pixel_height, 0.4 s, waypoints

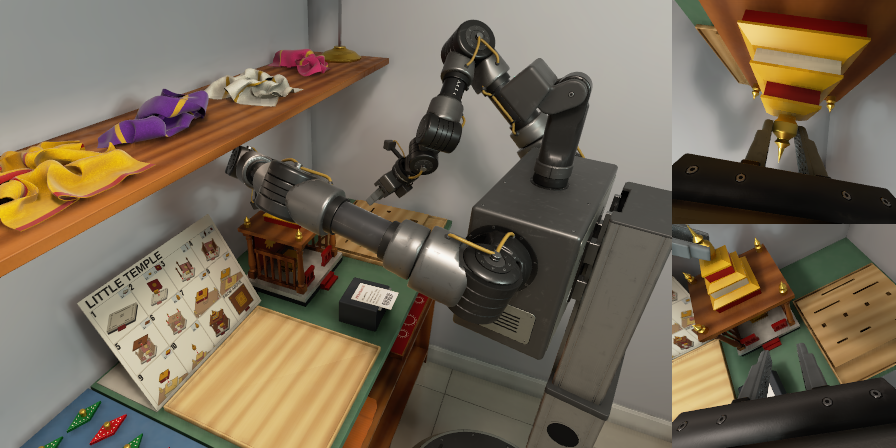R 109 575 1114, -49 77 41, 64 0 77, 34. L -134 563 1176, 46 58 68, -83 0 56, 29. Base. Camera 884, 0 51 86, 100 0 0

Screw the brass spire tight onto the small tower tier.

R375197309 L289183320500513500494 B500500500
